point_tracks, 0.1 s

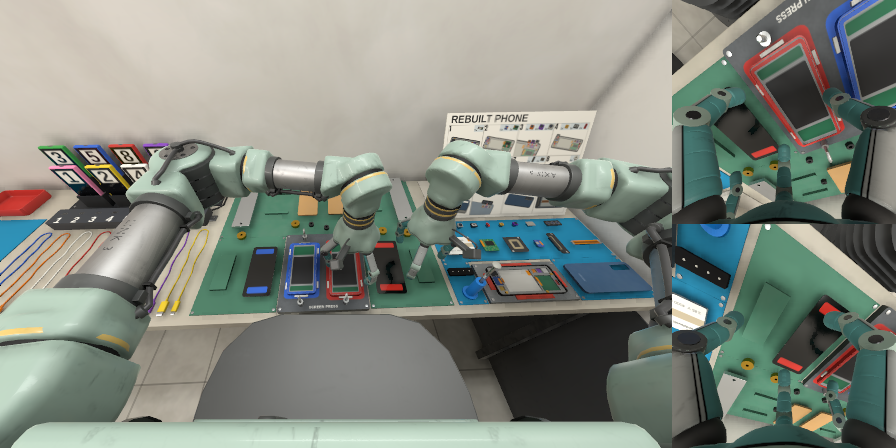R 195 74 534, 0 67 74, -100 3 -2, 99, tips 0 -58 147, 50 29 146, -50 29 147. L 42 90 536, 0 66 75, -100 3 -2, 96, tips 0 56 147, 49 -28 147, -48 -28 147. Base. Head 0 48. Camera 517, 0 -67 -75
0: (433.1, 220.0, 0.445)
1: (441.5, 253.4, 0.536)
2: (392.0, 254.9, 0.533)
3: (0.000, -0.058, 0.147)
4: (0.050, 0.029, 0.146)
5: (-0.050, 0.029, 0.147)
10: (356.2, 228.0, 0.446)
11: (328.5, 261.4, 0.534)
12: (376.8, 259.7, 0.537)
13: (0.000, 0.056, 0.147)
14: (0.049, -0.028, 0.147)
15: (-0.048, -0.028, 0.147)
base: (0.000, 0.000, 0.000)
head: (-0.001, 0.837)

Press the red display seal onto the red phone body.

0: (433.1, 220.0, 0.445)
1: (441.5, 253.4, 0.536)
2: (391.9, 254.9, 0.533)
10: (356.2, 228.0, 0.446)
11: (321.6, 261.6, 0.534)
12: (383.6, 259.5, 0.538)
13: (0.000, 0.073, 0.146)
14: (0.063, -0.036, 0.147)
15: (-0.063, -0.036, 0.147)
